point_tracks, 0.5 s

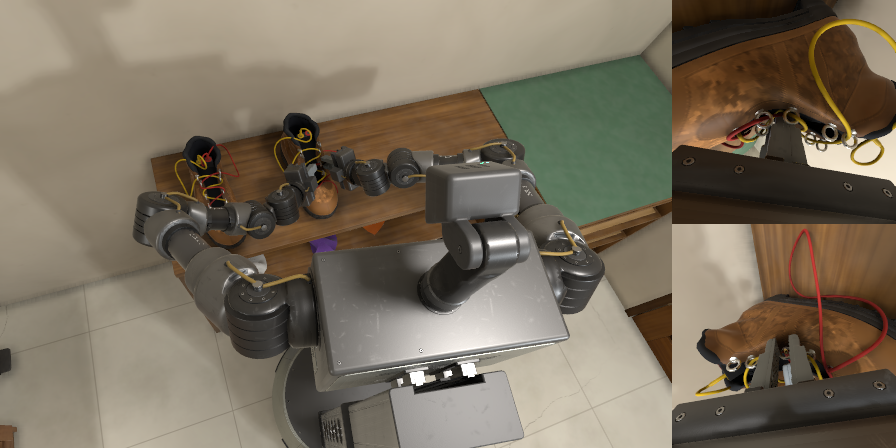R -26 -179 1285, -59 -30 76, 27 81 52, 14. L -69 -160 1277, 30 -56 77, -24 -83 -51, 0. Base. Camera 1196, 10 -42 -90
0: (351.3, 169.7, 1.195)
1: (324.3, 156.0, 1.276)
2: (327.6, 166.4, 1.294)
10: (295.5, 188.5, 1.185)
11: (310.1, 164.5, 1.272)
12: (311.9, 170.6, 1.282)
base: (0.000, 0.000, 0.000)

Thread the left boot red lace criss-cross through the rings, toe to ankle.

0: (350.8, 169.7, 1.195)
1: (324.5, 158.2, 1.281)
2: (326.4, 164.3, 1.291)
10: (295.2, 188.6, 1.186)
11: (309.8, 164.6, 1.273)
12: (311.6, 170.8, 1.284)
